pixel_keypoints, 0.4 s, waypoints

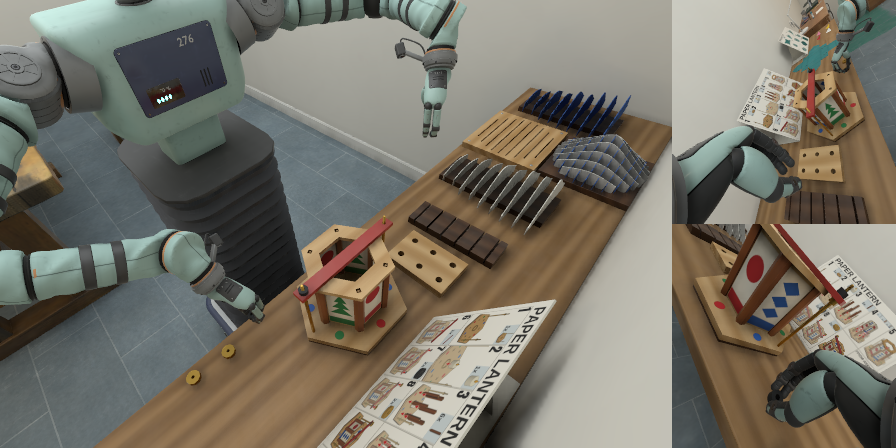R -176 186 693, 7 67 74, 90 28 -34, 11, tips 13 26 104, 20 49 105, 6 51 105. L 194 -203 707, 7 67 74, 9 -74 66, 13, tips 13 -27 104, 18 -52 106, 4 -52 105. Base. Camera 689, -7 -67 -74

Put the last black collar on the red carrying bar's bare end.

R395531389409587402417593405t500506499i499497499m500498500 L599272500589351497590361503t500501500i500500500m500500500
